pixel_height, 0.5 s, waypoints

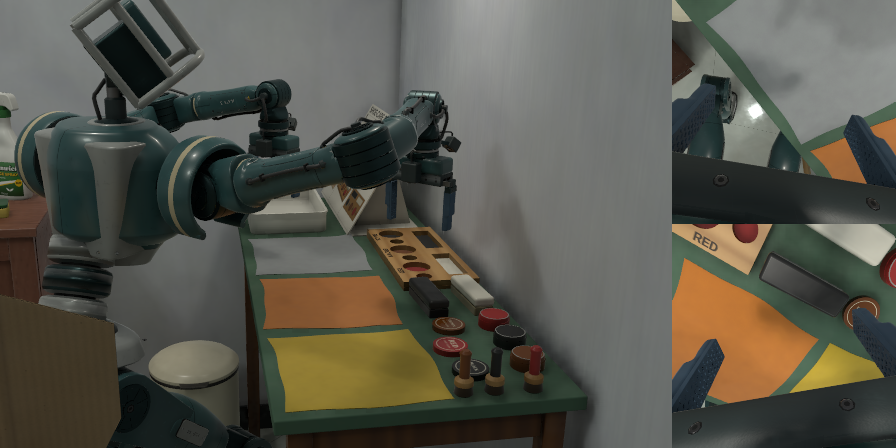R 161 414 1408, 0 100 0, 80 0 -60, 110. L -133 429 1691, 0 100 0, 80 0 -60, 110. Base. Camera 584, 0 29 96, 100 -1 0

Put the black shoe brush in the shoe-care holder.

R417217171500500500500 L273186155500500500500 B525484518
